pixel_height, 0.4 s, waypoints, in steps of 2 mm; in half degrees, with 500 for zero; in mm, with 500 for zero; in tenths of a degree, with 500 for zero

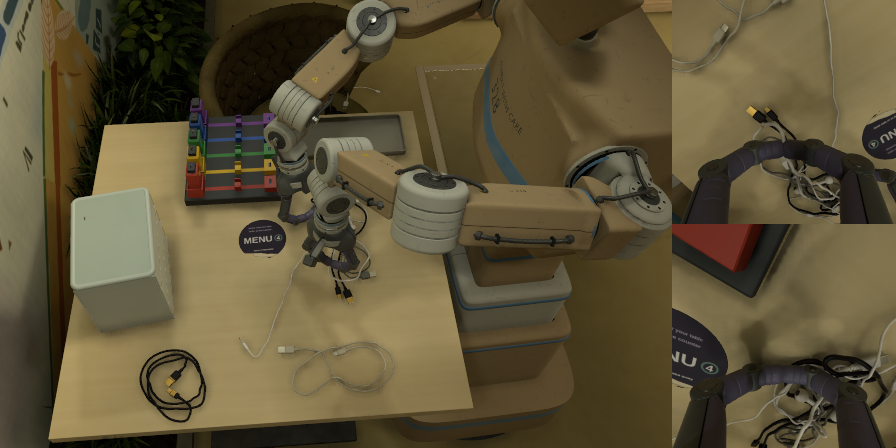R -49 1123 793, 15 96 -22, 83 0 56, 0, tips 0 -6 129, 0 3 129. L 4 1042 630, 0 100 0, -90 0 44, 0, tips 0 5 130, 0 -6 131. Base. Camera 1124, 1 82 57, 100 -1 0

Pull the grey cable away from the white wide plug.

R306220000500500500501t500521483i500470471 L331274044500500500500t500478480i500533467 B500500500
